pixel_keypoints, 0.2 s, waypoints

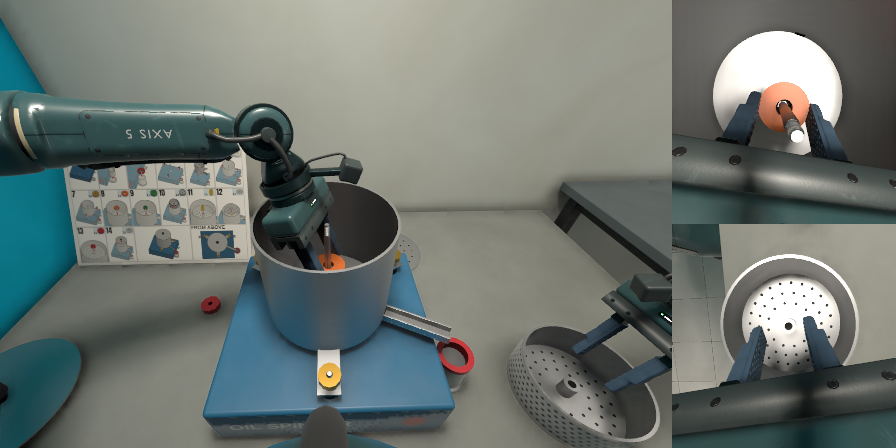R 377 201 388, -39 77 50, -20 -60 77, 41. L -15 59 422, 34 80 49, -32 59 -74, 49. Base. Head -2 38. Camera 494, 0 -79 -62

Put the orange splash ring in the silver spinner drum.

L458463510482581515496540503 B500500500 E500500
